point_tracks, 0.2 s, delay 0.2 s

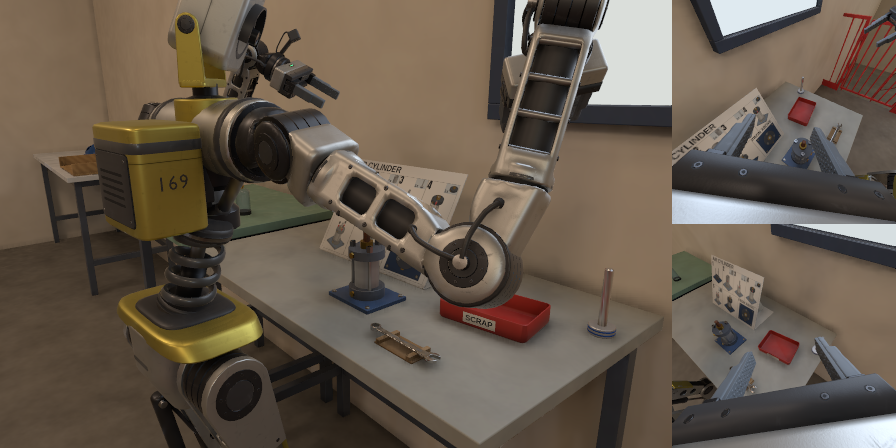R 291 -153 703, 22 35 91, 97 -16 -18, 83. L -22 -292 1137, 84 53 -12, -38 43 -82, 77. Base. Camera 473, -2 -96 -26
0: (554.1, 61.3, 0.594)
1: (501.4, 122.7, 0.712)
2: (576.7, 108.6, 0.694)
10: (282.4, 71.2, 1.151)
11: (316.9, 101.5, 1.097)
12: (333.6, 92.1, 1.176)
base: (0.000, 0.000, 0.000)

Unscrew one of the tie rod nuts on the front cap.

0: (533.8, 96.1, 0.634)
1: (511.1, 154.0, 0.741)
2: (547.6, 154.0, 0.723)
10: (290.7, 82.0, 1.141)
11: (324.0, 120.3, 1.123)
12: (335.7, 109.5, 1.144)
